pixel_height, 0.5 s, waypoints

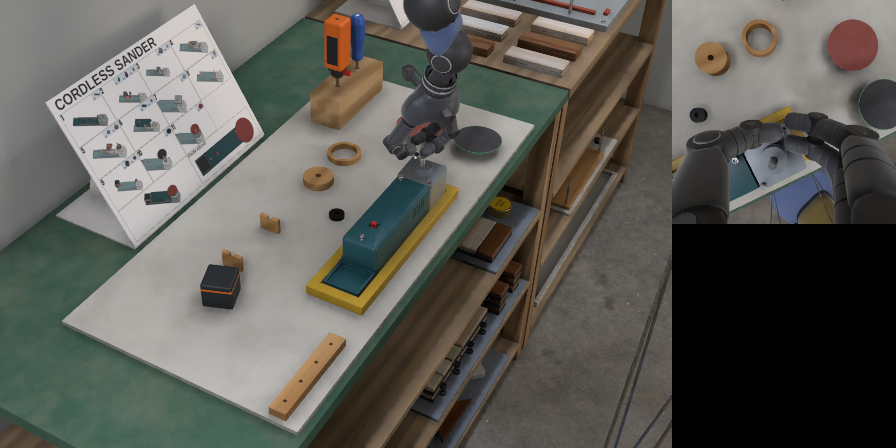R 142 1059 1513, -16 95 27, 86 0 52, 0, tips 0 -12 158, 15 9 159, -15 11 160. Base. Camera 1158, 0 63 77, 100 0 0

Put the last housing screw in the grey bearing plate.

R412150095469500482499t500501499i500499500m500496498 B500500500
